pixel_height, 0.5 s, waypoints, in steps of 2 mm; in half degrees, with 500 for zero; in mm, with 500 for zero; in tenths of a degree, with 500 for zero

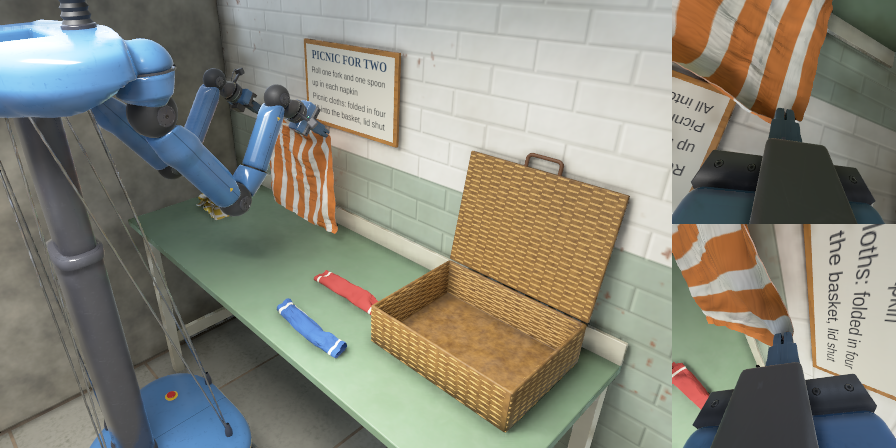R -55 525 1622, 57 65 51, 48 -76 43, 2. L -291 524 1886, 57 64 51, -75 17 64, 2. Base. Camera 1772, -1 47 88, 100 3 0

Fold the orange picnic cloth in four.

R321131624500499500501 L259110624500500500502 B500493500
